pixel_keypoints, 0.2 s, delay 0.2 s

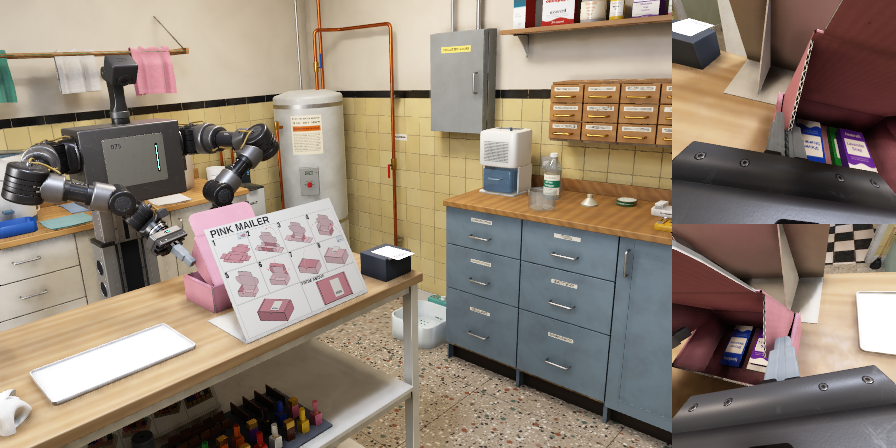R -413 105 1566, 76 61 -20, -44 27 -86, 0. L -238 82 1716, 65 55 -53, -72 23 -65, 2. Base. Camera 643, -5 -96 -28

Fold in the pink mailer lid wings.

R319498492353536495335550481 L402506500421539502424537498 B500500500
